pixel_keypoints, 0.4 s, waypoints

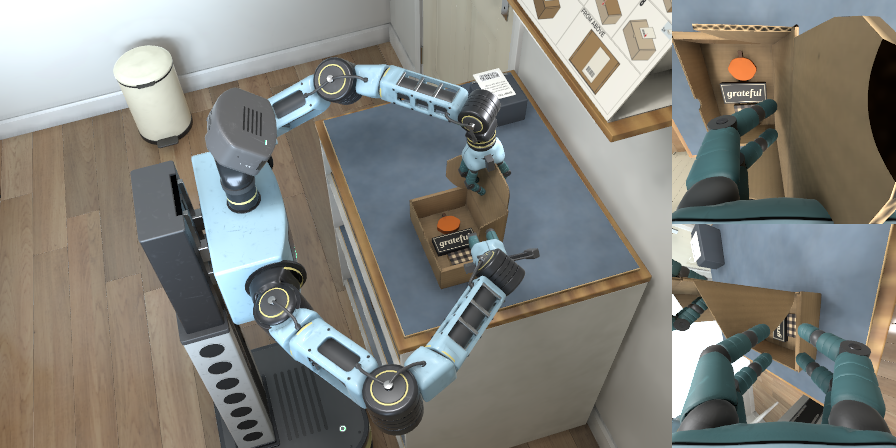R 312 64 1523, 8 -11 99, 25 96 9, 28, tips 18 -22 131, 19 22 131, -19 21 131, -19 -22 131. L 329 -93 1600, 22 58 79, 94 -33 -2, 13, tips 18 15 132, 19 -15 131, -19 -15 131, -19 15 131. Base. Camera 1422, -10 -61 -78

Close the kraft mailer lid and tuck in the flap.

R627544513631535512636561506t500505499i500491498m500491498r500509497 L641349465657399466640409468t500501500i500498500m500498500r500502500 B500500500
